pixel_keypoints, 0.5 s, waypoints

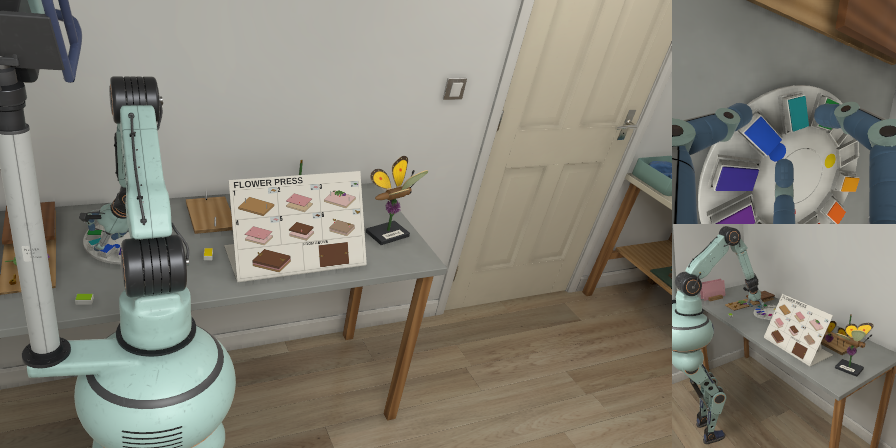R -689 38 1726, -60 51 62, 3 -76 65, 60, tips 0 -38 146, 32 19 146, -33 20 147. Base. Camera 1113, 12 -84 -54

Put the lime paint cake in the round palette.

R256513429242554447266523447t500500500i501500500m500500500 B500500500
